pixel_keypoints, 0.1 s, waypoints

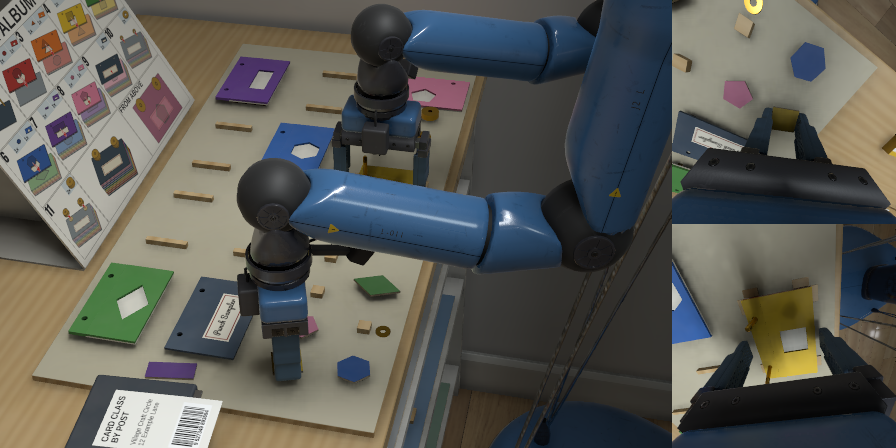R 61 -53 1500, 2 79 61, 97 13 -20, 94. L -56 148 1256, 3 79 61, 11 61 -79, 33. Base. Camera 918, -2 -79 -61

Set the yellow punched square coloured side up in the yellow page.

R512267515473374514555389515 L473500541478643540475602536 B500500500
